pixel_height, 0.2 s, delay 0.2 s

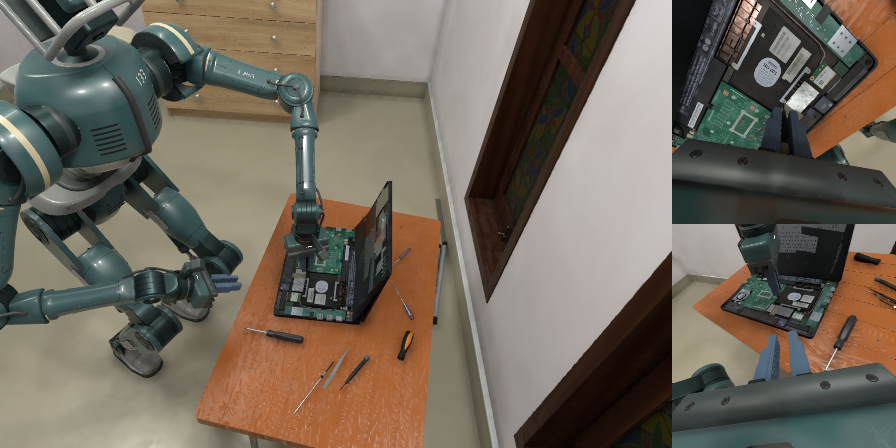R -207 935 704, 76 48 44, 50 0 -87, 14. L -32 997 817, 1 100 1, -95 1 -31, 9. Base. Camera 1069, 4 71 70, 100 -5 0

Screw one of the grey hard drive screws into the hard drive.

R233282134 L306265073499429500491 B500500500
